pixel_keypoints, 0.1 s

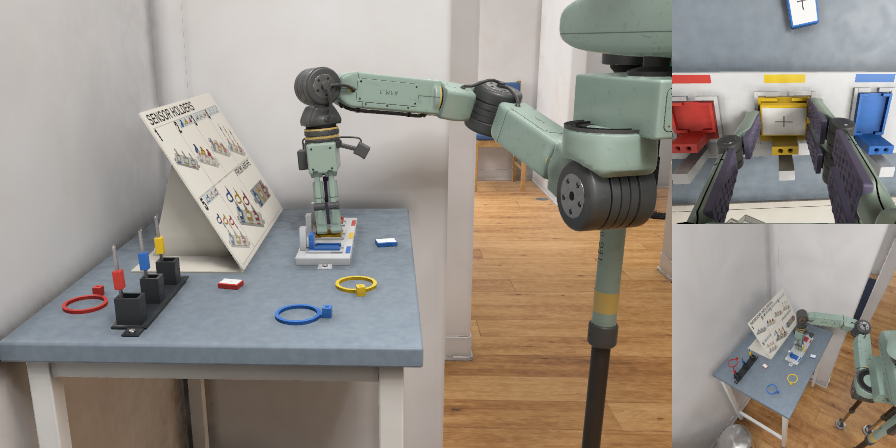R -11 -7 1277, 9 97 21, -8 22 -97, 43. Base. Camera 369, -2 -97 -26

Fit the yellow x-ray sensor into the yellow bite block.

R490400496495489498492500502 B500500500
